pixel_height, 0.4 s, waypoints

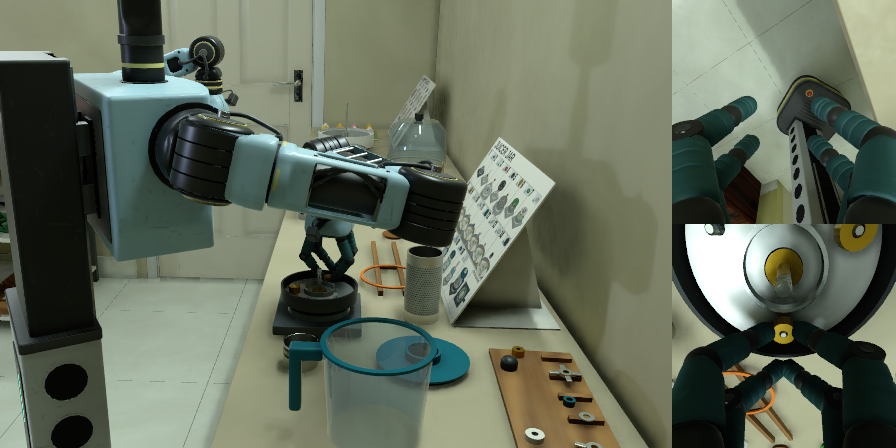R 1 451 1126, 5 99 14, -95 0 32, 10, tips 18 -13 130, 19 13 130, -19 4 130, -19 -5 130. L -271 306 1442, 0 100 0, 85 0 -53, 42, tips 18 29 131, 19 -29 131, -19 -29 131, -19 29 131. Base. Camera 521, 1 31 95, 100 -2 0

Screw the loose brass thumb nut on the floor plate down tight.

R332269071500530500490t501517492i500473485m500474482r500526482 L210153215500500500501t500500500i500500500m500499500 B500500500
